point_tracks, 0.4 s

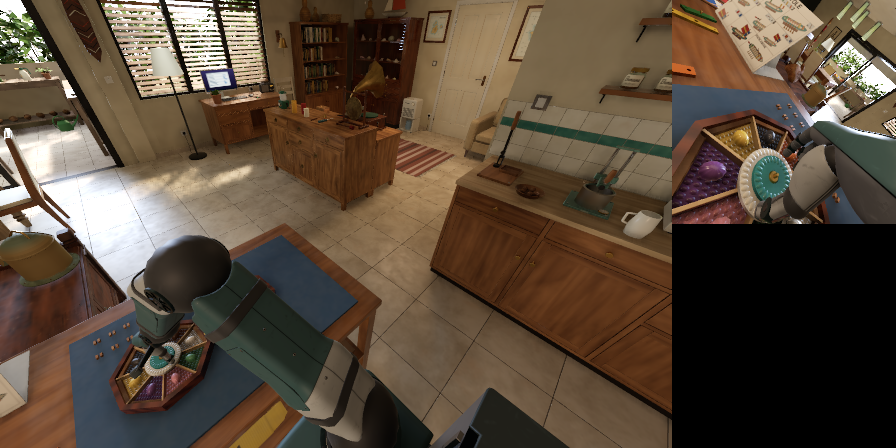R -507 374 708, 0 79 61, -93 -23 30, 47, tips 15 4 125, 15 89 126, 7 43 74. Base. Camera 1650, 0 -79 -61
0: (137.9, 331.5, 0.635)
1: (167.0, 357.7, 0.698)
2: (150.4, 348.6, 0.719)
3: (0.015, 0.004, 0.125)
4: (0.015, 0.089, 0.126)
5: (0.007, 0.043, 0.074)
base: (0.000, 0.000, 0.000)

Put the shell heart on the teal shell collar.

0: (128.7, 341.4, 0.601)
1: (156.4, 371.1, 0.658)
2: (139.7, 360.0, 0.680)
3: (0.015, 0.005, 0.125)
4: (0.015, 0.090, 0.126)
